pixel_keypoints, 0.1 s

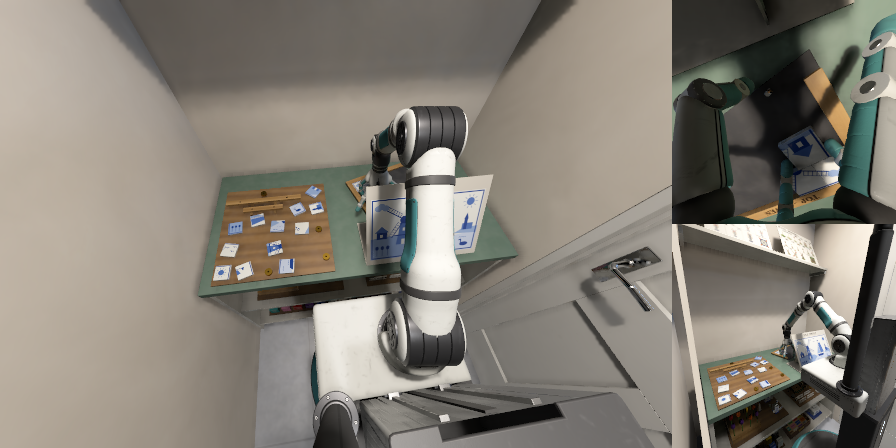R 175 -115 976, 5 65 76, -43 -67 60, 116, tips 0 -65 147, 113 -37 129, 35 57 146, -35 56 146, -113 -37 129. Base. Head -8 56. Camera 778, 0 -56 -83

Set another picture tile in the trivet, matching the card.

R547425495548474495533448487t500499500i500500500m503496500r497498500l500500500 B500500500 E500500
